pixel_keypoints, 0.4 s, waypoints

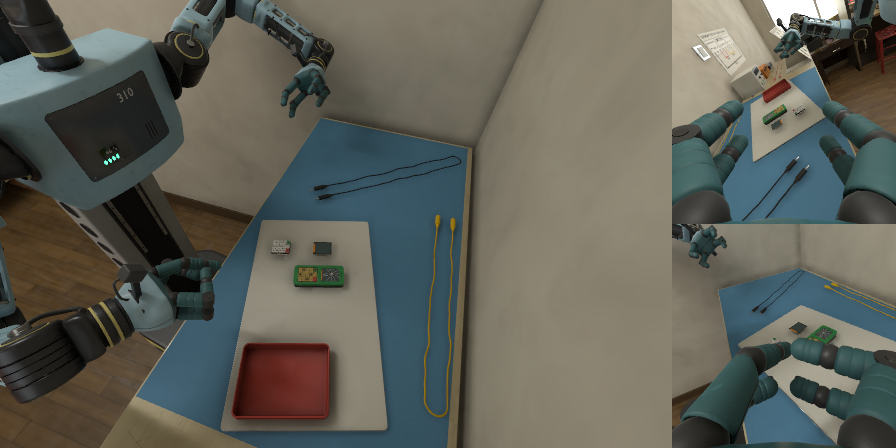R -205 73 505, 62 -38 69, 73 60 -33, 0, tips 1 0 133, 19 13 105, -19 12 105, -19 -13 105. L -88 -312 782, -19 83 -53, -85 13 51, 69, tips 19 42 131, 19 -44 131, -19 -44 131, -19 44 131. Base. Camera 614, 3 -64 -77

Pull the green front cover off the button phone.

R356581585422557585427569580t500500500i500500500m500500500r500500500 L484314497459370535466352514t500490499i500514499m500514499r500486499 B500500500
